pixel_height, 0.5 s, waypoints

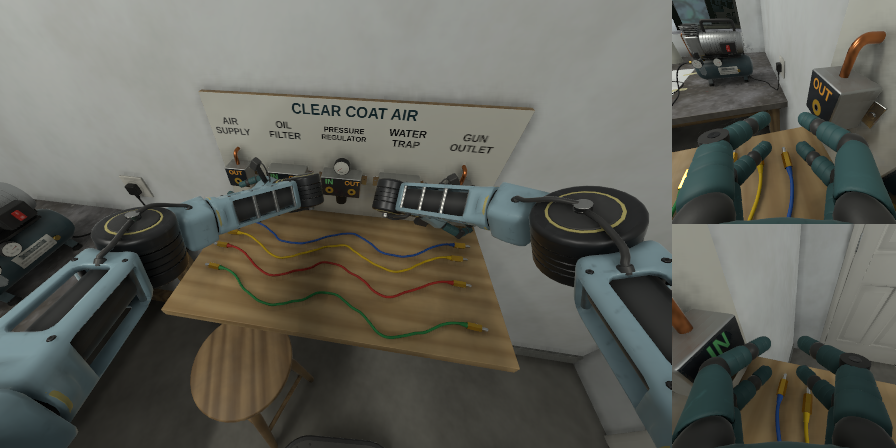R 321 413 434, 93 36 8, 9 0 -100, 27, tips 19 -21 131, 19 22 131, -19 22 131, -19 -22 131. L -252 412 521, -86 36 37, 40 0 92, 28, tips 19 22 131, 19 -22 131, -19 -22 131, -19 22 131. Base. Head 4 45. Camera 532, 0 71 71, 100 0 0

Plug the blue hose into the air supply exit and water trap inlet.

R458234056500500500502t500499500i500500500m500500500r500500500 L247211056500500500501t500500500i500500500m500500500r500500500 B500500500
